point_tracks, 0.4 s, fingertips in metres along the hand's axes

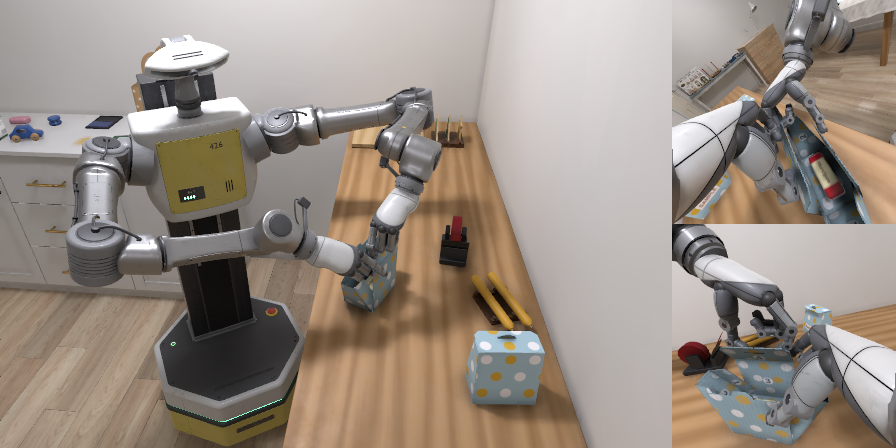R 62 96 1132, 49 34 80, 78 24 -58, 59, tips 10 1 134, 16 104 137, 7 47 74, -11 44 66. L 103 59 1130, -7 81 58, 53 -46 71, 31, tips 14 -18 123, 16 -83 124, 7 -47 80, -11 -43 71. Base. Camera 1643, -1 -83 -55
0: (336.8, 248.8, 1.035)
1: (348.3, 259.8, 1.154)
2: (376.2, 269.6, 1.109)
3 thumb: (0.010, 0.001, 0.134)
4 index: (0.016, 0.104, 0.137)
5 middle: (0.007, 0.047, 0.074)
6 ring: (-0.011, 0.044, 0.066)
10: (386.8, 204.9, 1.061)
11: (385.1, 243.1, 1.148)
12: (374.7, 254.1, 1.112)
13 thumb: (0.014, -0.018, 0.123)
14 index: (0.016, -0.083, 0.124)
15 middle: (0.007, -0.047, 0.080)
16 ring: (-0.011, -0.043, 0.071)
base: (0.000, 0.000, 0.000)

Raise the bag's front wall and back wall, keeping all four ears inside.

0: (336.5, 249.5, 1.036)
1: (347.8, 260.3, 1.155)
2: (376.1, 270.3, 1.109)
3 thumb: (0.010, 0.000, 0.134)
4 index: (0.016, 0.106, 0.136)
5 middle: (0.007, 0.047, 0.076)
6 ring: (-0.011, 0.044, 0.067)
10: (389.8, 202.9, 1.059)
11: (388.0, 241.3, 1.146)
12: (377.6, 252.3, 1.110)
15 middle: (0.007, -0.047, 0.079)
16 ring: (-0.011, -0.043, 0.072)
